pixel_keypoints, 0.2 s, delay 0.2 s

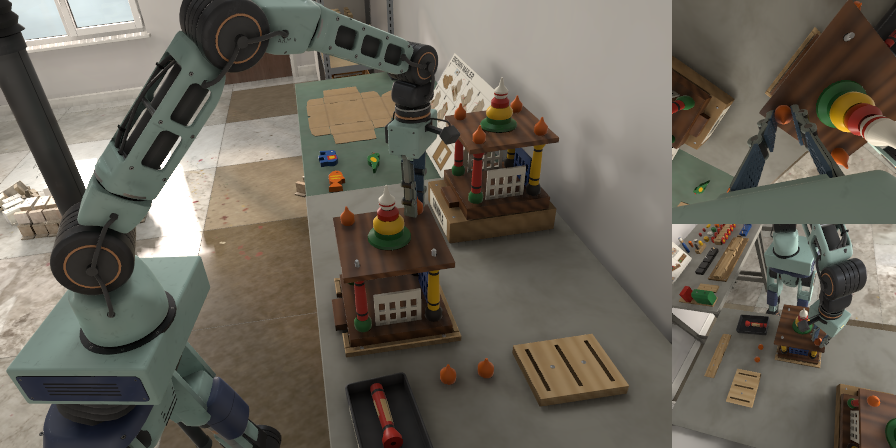R 158 -44 1032, 10 83 55, -50 52 -69, 27. Base. Camera 765, -10 -83 -55

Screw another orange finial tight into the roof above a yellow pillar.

R576386498587464483567469514 B500500500
